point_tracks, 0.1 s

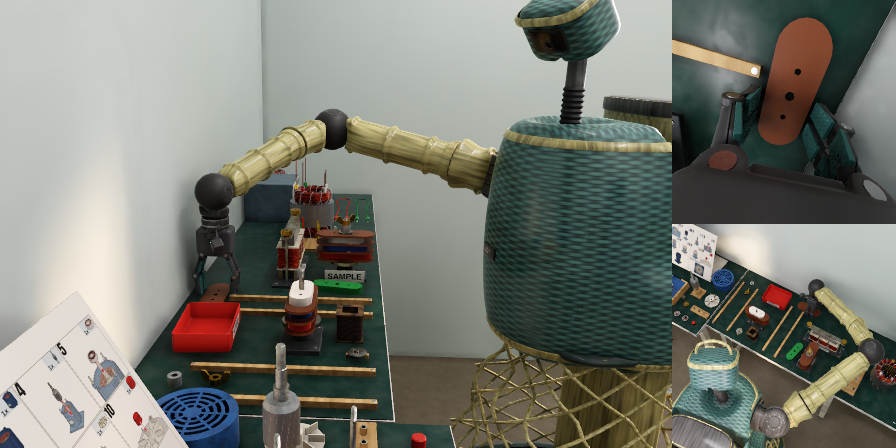R -282 149 1377, -2 96 27, -100 -3 4, 66. Base. Camera 534, 2 -96 -27
0: (215.0, 237.4, 1.345)
1: (234.6, 286.1, 1.375)
2: (199.0, 284.8, 1.379)
base: (0.000, 0.000, 0.000)

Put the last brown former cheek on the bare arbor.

0: (214.9, 237.3, 1.345)
1: (231.5, 285.9, 1.376)
2: (202.1, 284.9, 1.379)
